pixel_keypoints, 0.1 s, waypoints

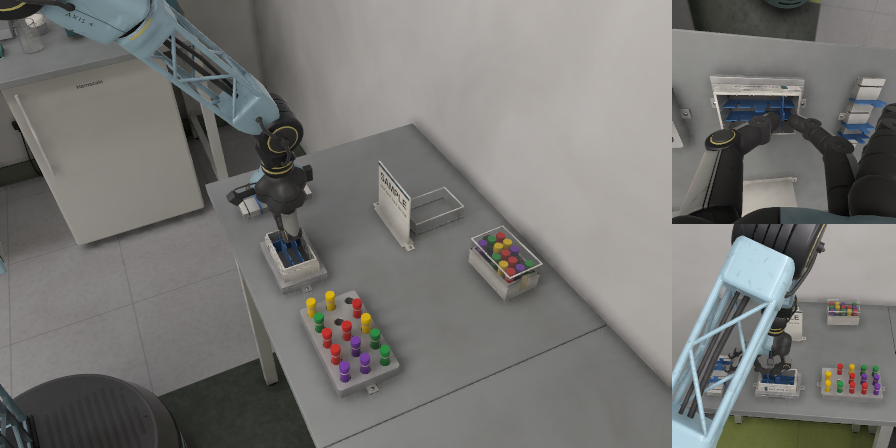R -106 8 1217, 0 63 77, -41 -71 58, 9, tips 0 -17 176, 30 124 157, 0 15 178, -30 123 158. Base. Camera 910, -5 -73 -68

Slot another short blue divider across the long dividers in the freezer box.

R443434490448500492445489489t500500499i500499501m500500499r500501499
